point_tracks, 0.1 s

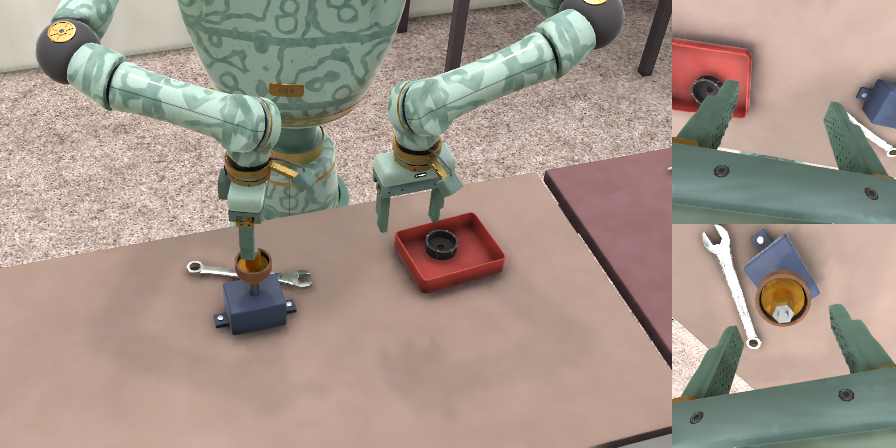R -128 13 1413, -4 72 69, -8 69 -72, 74. L 111 -10 1415, -3 72 69, -96 18 -23, 73. Base. Camera 1192, 3 -72 -70
0: (248.6, 172.1, 1.329)
1: (255.2, 210.9, 1.446)
2: (246.2, 253.6, 1.379)
10: (414.5, 156.4, 1.332)
11: (378.8, 222.4, 1.404)
12: (435.8, 211.3, 1.426)
base: (0.000, 0.000, 0.000)

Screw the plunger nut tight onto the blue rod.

0: (247.9, 155.5, 1.307)
1: (255.0, 194.7, 1.426)
2: (245.1, 240.6, 1.354)
10: (414.4, 156.2, 1.332)
11: (378.9, 222.3, 1.404)
12: (435.9, 211.2, 1.426)
